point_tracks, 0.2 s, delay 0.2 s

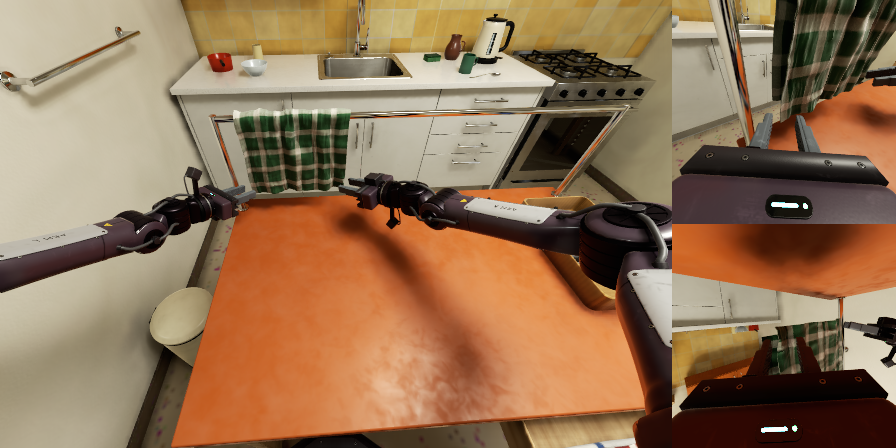R 34 -111 754, -73 -25 64, -65 55 -53, 35. L -255 -91 744, 52 -36 77, 83 40 -38, 32. Base. Head 0 46. Camera 1411, 0 -69 -72
0: (382.1, 191.6, 0.678)
1: (352.7, 180.0, 0.769)
2: (340.7, 189.0, 0.739)
10: (207.1, 203.8, 0.651)
11: (251.7, 194.3, 0.734)
12: (238.8, 187.8, 0.754)
base: (0.000, 0.000, 0.000)
head: (0.000, 0.800)

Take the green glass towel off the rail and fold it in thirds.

0: (376.2, 190.1, 0.687)
1: (347.9, 178.8, 0.778)
2: (335.9, 187.7, 0.749)
10: (213.3, 201.0, 0.661)
11: (256.7, 191.8, 0.743)
12: (243.7, 185.5, 0.763)
